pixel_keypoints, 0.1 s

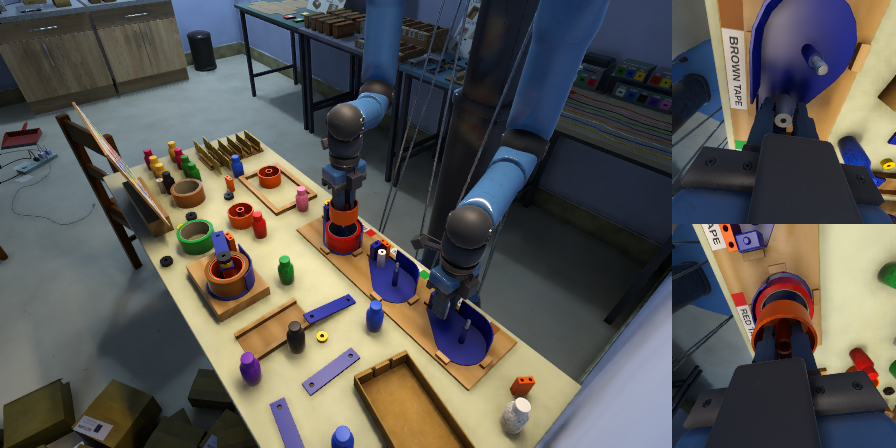R 19 -42 926, 0 75 66, -78 41 -47, 20. L 229 173 798, 0 75 66, -82 38 -44, 26. Base. Camera 694, 0 -75 -66

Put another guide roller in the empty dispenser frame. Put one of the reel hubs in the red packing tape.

R507411501510471496503477506 L619562497598629496615611500 B500500500
